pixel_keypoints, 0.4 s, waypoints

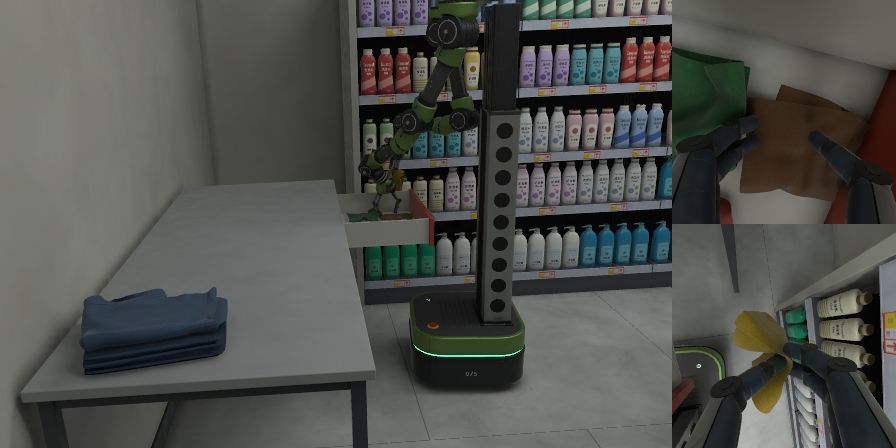R 279 -263 2895, -19 77 62, -3 -63 78, 0, tips 0 -5 144, 12 8 146, -12 8 146. L 232 -58 2680, 10 93 34, 98 -15 12, 54, tips 0 36 146, 12 -35 147, -12 -34 147. Base. Camera 1452, -4 -95 -30

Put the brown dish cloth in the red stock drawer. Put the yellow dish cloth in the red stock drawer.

Rt500527483i500478489m500479490 L548433492556471492543473492t500496499i500504500m500504500 B500500500
